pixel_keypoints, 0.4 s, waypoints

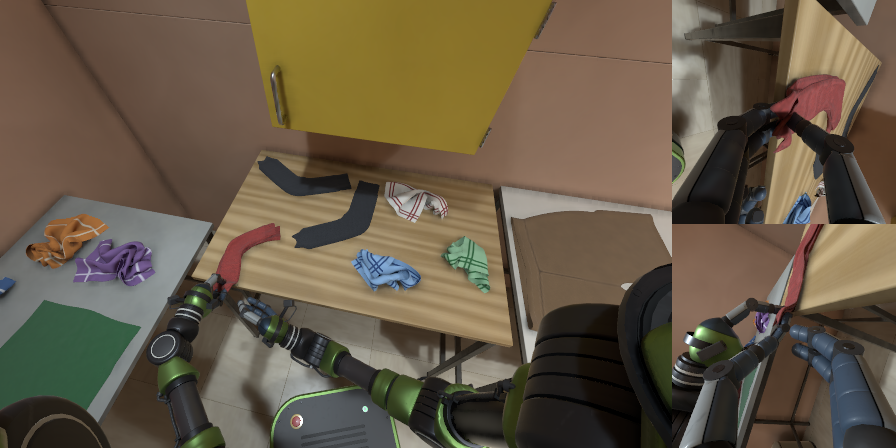R -251 226 808, -79 -40 46, 38 26 89, 14, tips 0 -16 146, 12 15 147, -12 16 146. L -336 182 851, 11 -15 98, 10 -98 -16, 0, tips 0 8 146, 12 -6 147, -12 -5 148. Base. Head -9 54. Camera 1595, 0 -58 -81

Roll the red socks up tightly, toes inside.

R440655499405619495415619504t500500500i500501500m500500500 L363590489385580495384594486t500485493i500512495m500512495 B500500500 E500500
